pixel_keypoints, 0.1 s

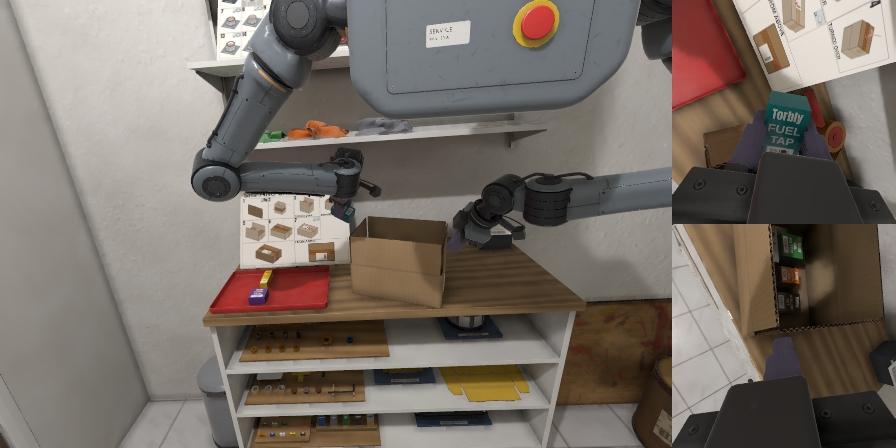R 305 56 825, -21 56 80, 22 -77 60, 0. L 21 -45 993, -5 55 83, 53 -69 49, 39. Base. Camera 545, -7 -94 -34

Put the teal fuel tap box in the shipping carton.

R642491499616537496616525502 L514436501511472489509478508 B500500500
